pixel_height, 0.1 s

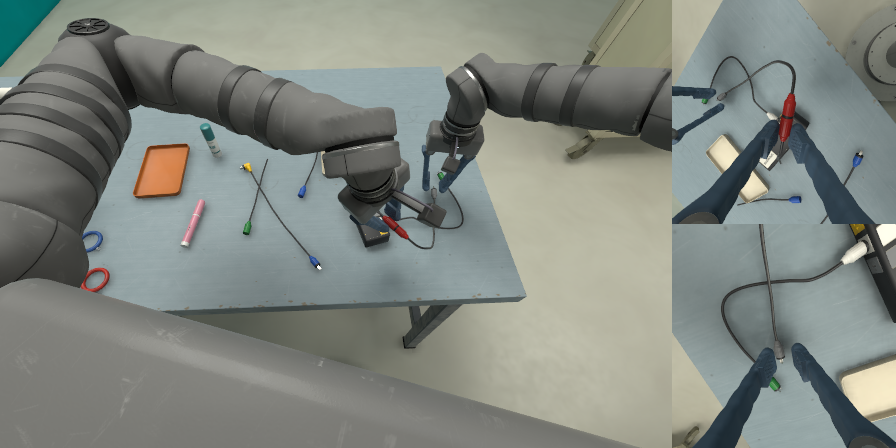R 230 566 462, 0 100 0, -99 0 15, 21. L 91 474 307, 27 94 23, -71 35 -62, 13. Camera 612, 0 85 53, 100 0 0

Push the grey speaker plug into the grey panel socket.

R434192017500497501500 L385217137500500500487
